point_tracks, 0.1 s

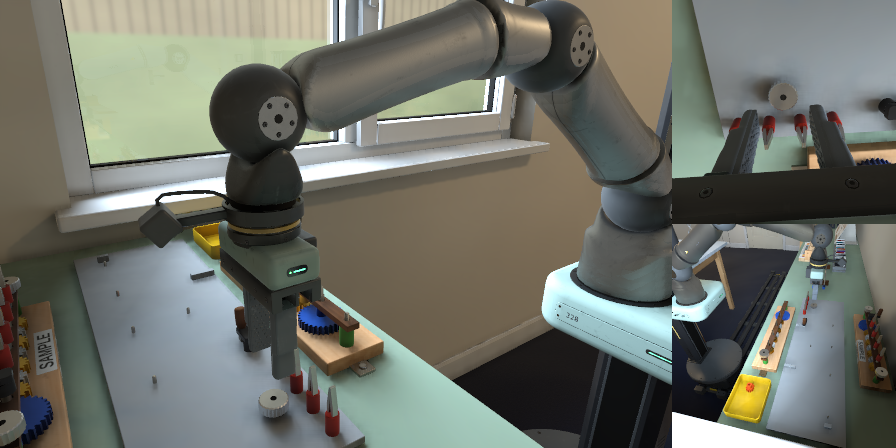R -63 122 444, -1 94 33, -57 -28 78, 40. Camera 1143, 0 -94 -33
0: (264.0, 233.0, 0.404)
1: (284.8, 365.4, 0.421)
2: (256.3, 334.6, 0.468)

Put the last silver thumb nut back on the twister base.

0: (264.7, 244.6, 0.408)
1: (285.1, 375.5, 0.424)
2: (257.0, 343.9, 0.472)
